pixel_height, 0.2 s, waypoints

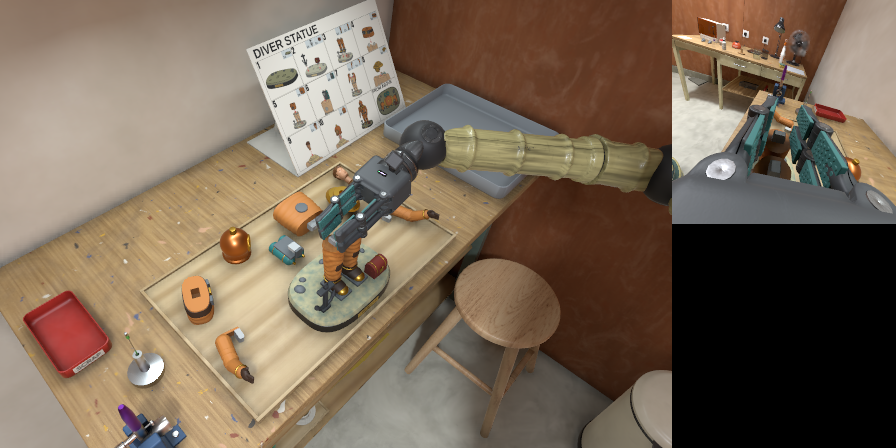R 17 544 502, -67 21 -71, -73 1 69, 28. Base. Camera 725, 2 73 69, 100 -3 0

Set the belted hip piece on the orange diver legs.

R338223187499500499499
